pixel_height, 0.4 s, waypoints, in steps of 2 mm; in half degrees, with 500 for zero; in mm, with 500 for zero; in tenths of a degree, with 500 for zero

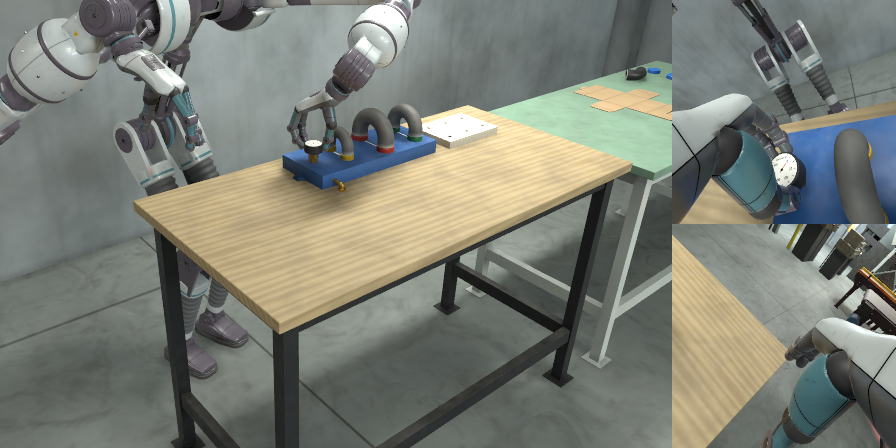R -333 510 1314, 0 100 0, 84 0 -54, 119, tips 21 -14 152, 30 130 154, 6 130 155. L -44 693 1728, -1 100 -2, 92 0 -40, 43, tips 22 -26 153, 34 -88 154, 9 -89 155. Base. Camera 1640, 1 48 88, 100 -2 0

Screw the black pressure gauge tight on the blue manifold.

R168131565500500500500t500500500 L313142474500600497486t499478495i499510498m500512496
